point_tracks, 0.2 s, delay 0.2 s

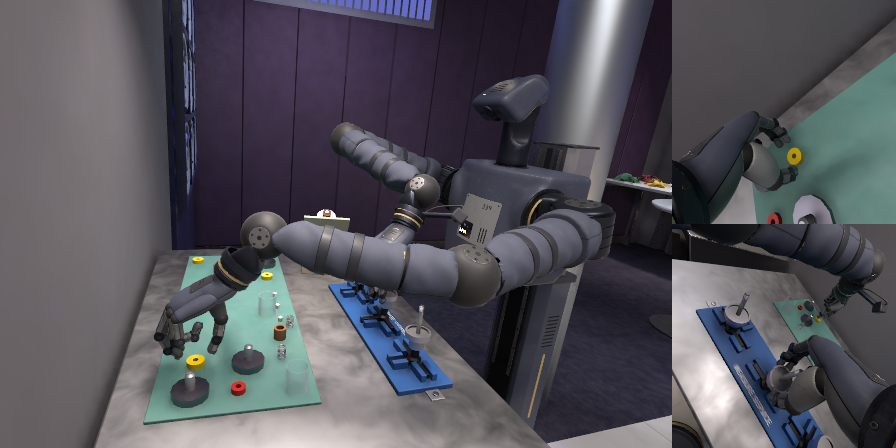R 103 138 796, -8 96 27, -71 14 -69, 37, tips 15 20 124, 24 71 126, 7 72 125, -10 42 56, -22 41 51. L -227 198 634, -8 96 27, 97 2 22, 35, tips 15 -22 124, 24 -72 125, 6 -72 125, -10 -40 66, -21 -39 60. Base. Camera 1281, 8 -96 -27
0: (392.6, 234.6, 0.763)
1: (394.3, 287.3, 0.816)
2: (376.8, 294.6, 0.777)
3: (0.015, 0.020, 0.124)
4: (0.024, 0.071, 0.126)
5: (0.007, 0.072, 0.125)
6: (-0.010, 0.042, 0.056)
7: (-0.022, 0.041, 0.051)
10: (193.1, 277.4, 0.602)
11: (212.4, 344.9, 0.641)
12: (176.3, 346.8, 0.628)
13: (0.015, -0.022, 0.124)
14: (0.024, -0.072, 0.125)
15: (0.006, -0.072, 0.125)
16: (-0.010, -0.040, 0.066)
17: (-0.021, -0.039, 0.060)
base: (0.000, 0.000, 0.000)

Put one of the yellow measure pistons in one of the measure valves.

0: (392.6, 234.5, 0.763)
1: (392.1, 288.1, 0.811)
2: (379.2, 293.5, 0.781)
3: (0.016, 0.037, 0.121)
4: (0.023, 0.061, 0.124)
5: (0.006, 0.065, 0.123)
6: (-0.011, 0.042, 0.057)
10: (193.1, 289.3, 0.608)
11: (212.2, 355.4, 0.647)
12: (176.6, 357.5, 0.635)
13: (0.015, -0.021, 0.124)
14: (0.024, -0.071, 0.125)
17: (-0.021, -0.039, 0.059)
